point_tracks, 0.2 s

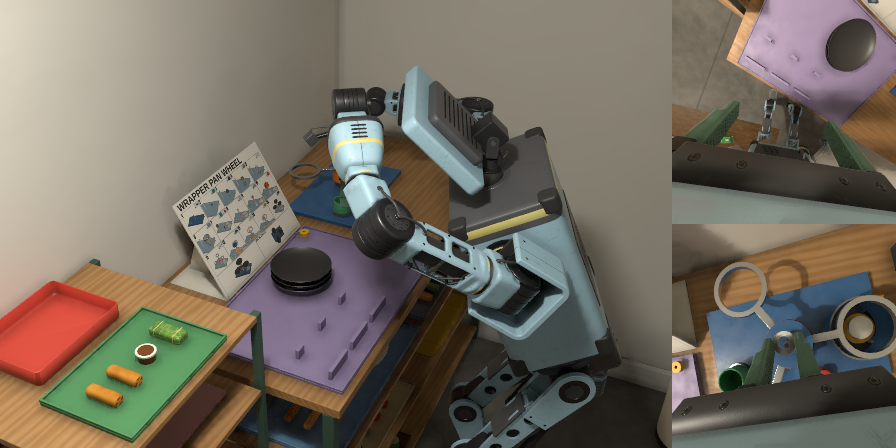R 33 -241 2630, -42 64 64, 44 -47 76, 27. L 26 -80 1850, -1 84 54, 10 -54 84, 110. Base. Camera 2193, 0 -84 -54
0: (361.7, 121.5, 2.553)
1: (342.0, 151.2, 2.612)
2: (348.2, 145.4, 2.648)
10: (347.4, 140.5, 1.786)
11: (349.2, 174.0, 1.905)
12: (343.9, 202.6, 1.796)
base: (0.000, 0.000, 0.000)

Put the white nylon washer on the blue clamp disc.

0: (362.3, 122.2, 2.553)
1: (344.4, 150.2, 2.623)
2: (347.1, 147.7, 2.638)
10: (347.6, 140.6, 1.785)
11: (349.3, 174.1, 1.905)
12: (344.0, 202.7, 1.796)
